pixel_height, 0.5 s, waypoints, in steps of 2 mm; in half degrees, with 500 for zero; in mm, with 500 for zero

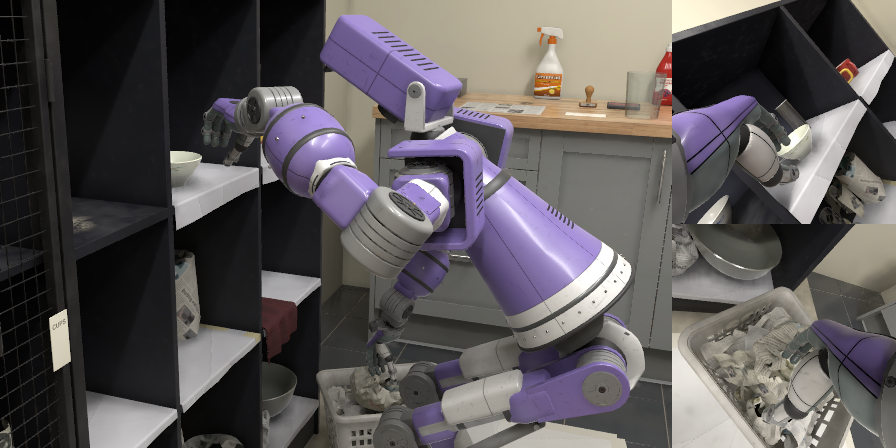R 146 944 1865, 21 96 -20, -49 27 83, 72, tips 15 3 124, 21 90 125, 4 91 125, -13 91 122. L -189 249 1339, -39 80 46, 36 59 -72, 30, tips 15 -24 125, 21 -69 126, 4 -69 125, -13 -69 122. Camera 1245, 1 27 96, 100 -2 0

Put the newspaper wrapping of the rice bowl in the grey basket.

R387347189499500500499t500499500i500500500m500501500r500500500 L225149498500500499499t500499500i500500500m500500501r500501500
